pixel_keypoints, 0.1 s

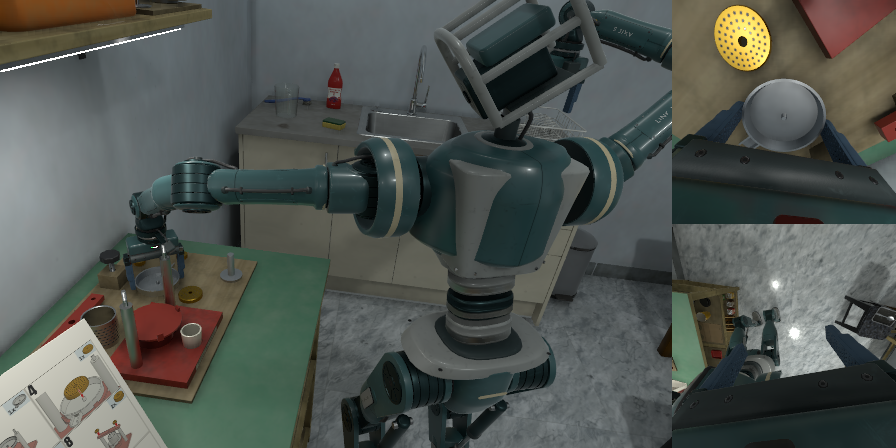R 521 -287 1100, -8 87 49, 97 -5 25, 110. L -449 136 1122, -9 87 49, -85 19 -49, 105. Base. Camera 1533, 8 -87 -49

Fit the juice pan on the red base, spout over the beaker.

R725249500 L314504487295575491344559485 B500500500
